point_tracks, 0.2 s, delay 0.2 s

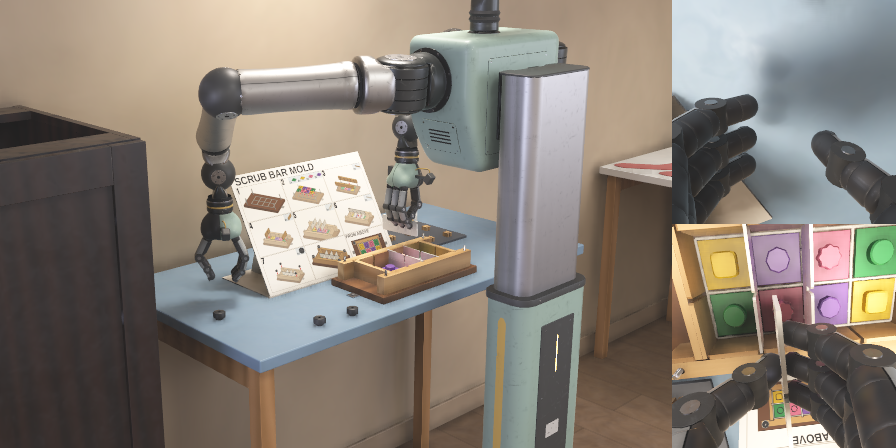R 170 -8 2365, -2 98 19, -74 12 -66, 0, tips 0 -8 144, 23 6 146, 0 6 147, -23 6 146. L -259 111 2193, 1 96 28, -99 6 -16, 36, tips 0 28 145, 23 -26 146, 0 -26 146, -23 -26 146. Base. Camera 1638, -1 -96 -28
0: (405.2, 171.6, 2.342)
1: (406.4, 219.2, 2.372)
2: (400.8, 220.1, 2.359)
3: (0.000, -0.008, 0.144)
4: (0.023, 0.006, 0.146)
5: (0.000, 0.006, 0.147)
6: (-0.023, 0.006, 0.146)
10: (219.8, 221.3, 2.159)
11: (210.0, 272.3, 2.189)
12: (234.5, 270.7, 2.198)
13: (0.000, 0.028, 0.145)
14: (0.023, -0.026, 0.146)
15: (0.000, -0.026, 0.146)
16: (-0.023, -0.026, 0.146)
base: (0.000, 0.000, 0.000)

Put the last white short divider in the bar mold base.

0: (396.5, 186.6, 2.261)
1: (397.5, 236.1, 2.288)
2: (391.6, 236.9, 2.275)
3: (0.000, 0.020, 0.126)
4: (0.023, -0.010, 0.139)
5: (0.000, -0.012, 0.138)
6: (-0.023, -0.008, 0.139)
10: (219.6, 221.4, 2.159)
11: (209.7, 272.4, 2.189)
12: (234.5, 270.7, 2.198)
